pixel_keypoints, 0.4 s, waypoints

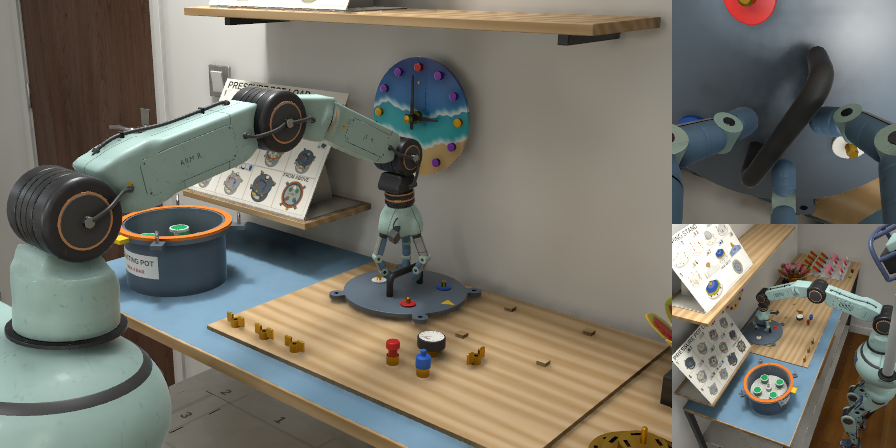R 140 97 1707, 8 93 37, -73 -20 65, 40, tips 0 -28 146, 24 14 146, -24 14 147. Base. Camera 658, 0 -96 -29

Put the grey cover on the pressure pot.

R563493501577578502556568500t500502500i498499500m503499500 B500500500
